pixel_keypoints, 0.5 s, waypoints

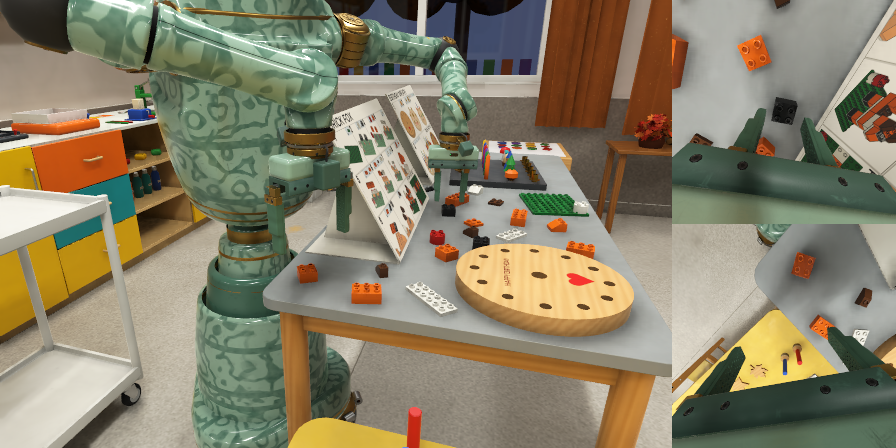R -34 14 660, 1 94 35, 74 -24 63, 110. L 276 -68 1089, 1 94 35, -99 -5 15, 47. Base. Camera 1110, -1 -94 -35

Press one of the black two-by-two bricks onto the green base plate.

R473393499440531499508496499 L615402509596472509625474509 B500500499
